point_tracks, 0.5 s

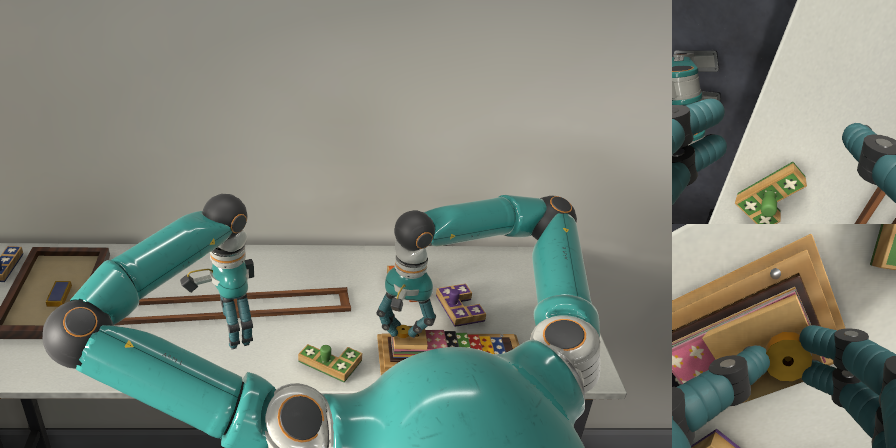R 134 204 1455, -2 82 57, -94 -21 27, 17, tips 0 -17 145, 12 17 146, -12 17 146. L -184 180 1334, -2 83 56, -36 -53 77, 69, tips 0 43 145, 12 -42 147, -12 -42 146. Base. Camera 1063, 2 -82 -57
0: (408.5, 279.6, 1.387)
1: (412.6, 329.7, 1.450)
2: (394.5, 325.0, 1.460)
3: (0.000, -0.017, 0.145)
4: (0.012, 0.017, 0.146)
5: (-0.012, 0.017, 0.146)
10: (228.3, 270.5, 1.267)
11: (226.4, 307.9, 1.368)
12: (238.8, 339.3, 1.300)
13: (0.000, 0.043, 0.145)
14: (0.012, -0.042, 0.147)
15: (-0.012, -0.042, 0.146)
base: (0.000, 0.000, 0.000)

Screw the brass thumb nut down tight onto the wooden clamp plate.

0: (407.9, 279.4, 1.385)
1: (406.1, 330.5, 1.446)
2: (399.7, 323.6, 1.462)
3: (0.000, 0.011, 0.129)
4: (0.012, -0.006, 0.135)
5: (-0.012, -0.008, 0.135)
10: (228.4, 270.6, 1.267)
11: (226.4, 307.9, 1.369)
12: (238.8, 339.5, 1.300)
